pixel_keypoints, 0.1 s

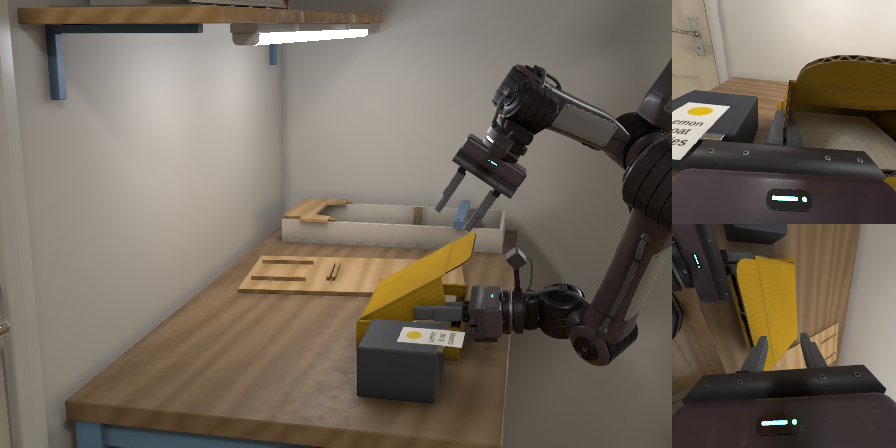R 197 -16 1372, -51 80 31, -83 -56 6, 46. L 136 136 1303, -98 3 22, 21 -24 95, 2. Base. Camera 509, 0 -97 -23

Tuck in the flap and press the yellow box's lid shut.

R660393500 L664628500586626498585631501 B500500500
